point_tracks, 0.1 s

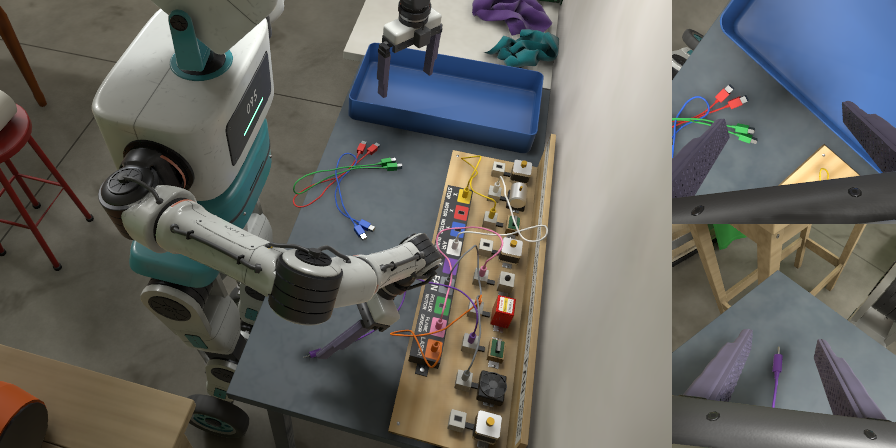R -34 208 1146, -68 60 43, -32 -76 56, 70. L 166 -343 1441, 0 60 80, 82 -46 35, 128. Base. Camera 1124, 1 -60 -80
0: (361.5, 298.6, 1.095)
1: (324.5, 354.3, 1.121)
2: (310.1, 312.9, 1.171)
10: (410.0, 36.1, 1.345)
11: (428.6, 67.2, 1.467)
12: (380.1, 90.6, 1.416)
base: (0.000, 0.000, 0.000)

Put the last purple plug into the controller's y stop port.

0: (360.4, 303.7, 1.116)
1: (322.3, 350.3, 1.152)
2: (313.5, 327.8, 1.180)
10: (410.2, 36.1, 1.345)
11: (428.8, 67.2, 1.467)
12: (380.3, 90.7, 1.416)
